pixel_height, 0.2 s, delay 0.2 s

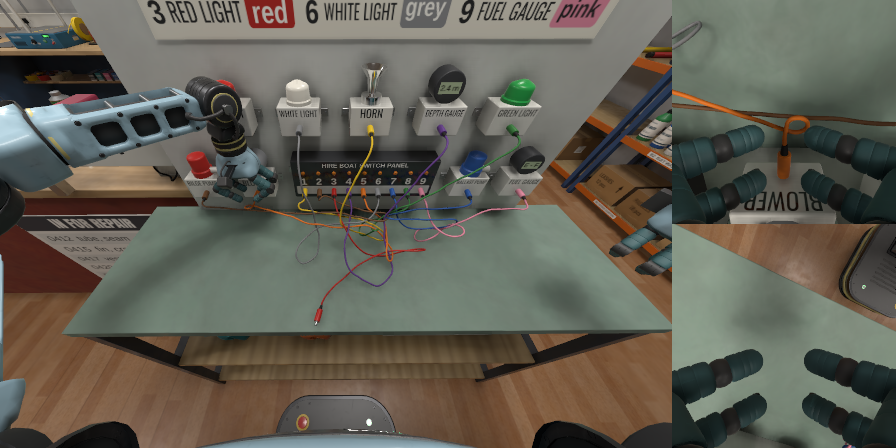R 510 337 213, 0 100 -1, -90 -1 -43, 26, tips 19 -21 109, 19 21 109, -19 21 109, -19 -20 109. L -205 365 411, 0 100 3, -100 0 -1, 25, tips 19 20 109, 19 -20 109, -19 -20 109, -19 20 109. Base. Head 0 48. Camera 502, 0 75 67, 100 0 0

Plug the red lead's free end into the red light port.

R626260165500500500499t500500500i500500500m500500501r500500500 L245209143498521500501t500500500i500500500m500500500r500500500 B500500500 E500500
